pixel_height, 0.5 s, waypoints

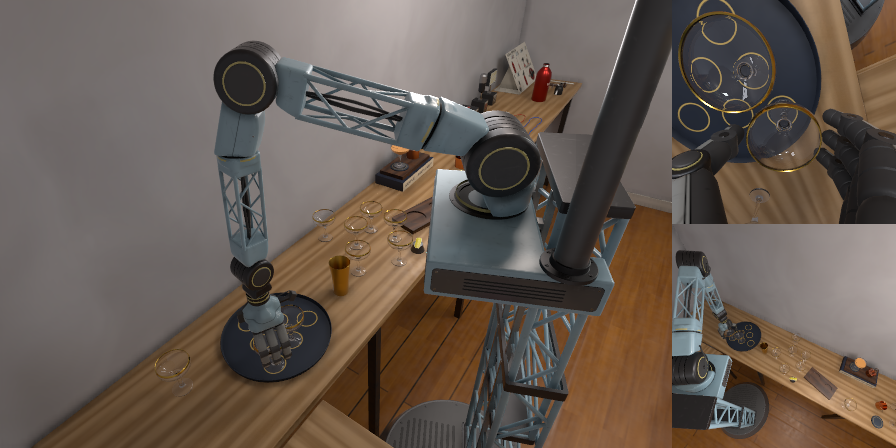R -239 961 786, 1 100 0, 44 0 -90, 106, tips 0 -66 176, 30 59 179, 0 63 179, -30 57 178. Camera 1072, -3 58 82, 100 5 0

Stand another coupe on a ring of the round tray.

R267338127500501500502t500499500i500505500m500503500r500507500
